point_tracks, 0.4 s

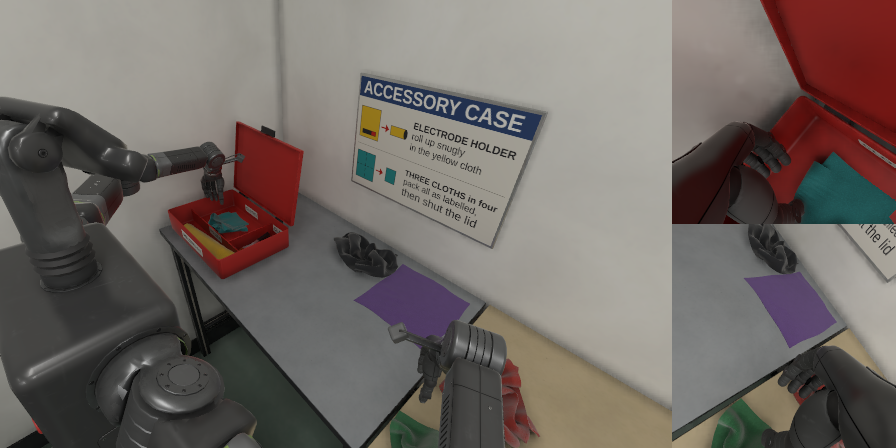R 172 307 634, -17 89 43, 27 -38 89, 50, tips 15 14 124, 21 79 126, 4 79 125, -12 80 122, -28 82 110. L -460 -99 1292, 3 91 41, 48 35 -81, 40, tips 15 -20 124, 21 -75 125, 4 -74 125, -13 -75 122, -27 -76 110. Base. Camera 1559, 5 -83 -55
0: (441.9, 334.8, 0.583)
1: (422.5, 395.5, 0.603)
2: (423.5, 366.5, 0.665)
3: (0.015, 0.014, 0.124)
4: (0.021, 0.079, 0.126)
5: (0.004, 0.079, 0.125)
6: (-0.012, 0.080, 0.122)
7: (-0.028, 0.082, 0.110)
10: (213.7, 168.4, 1.242)
11: (220.8, 200.2, 1.268)
12: (217.9, 195.9, 1.316)
13: (0.015, -0.020, 0.124)
14: (0.021, -0.075, 0.125)
15: (0.004, -0.074, 0.125)
16: (-0.013, -0.075, 0.122)
17: (-0.027, -0.076, 0.110)
base: (0.000, 0.000, 0.000)

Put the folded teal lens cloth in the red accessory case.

0: (442.1, 334.9, 0.582)
1: (422.5, 395.7, 0.603)
2: (423.5, 366.4, 0.665)
3: (0.015, 0.015, 0.125)
4: (0.021, 0.080, 0.125)
5: (0.004, 0.080, 0.126)
7: (-0.027, 0.082, 0.110)
10: (213.6, 166.3, 1.232)
11: (220.5, 198.4, 1.261)
12: (217.5, 193.7, 1.308)
16: (-0.012, -0.075, 0.122)
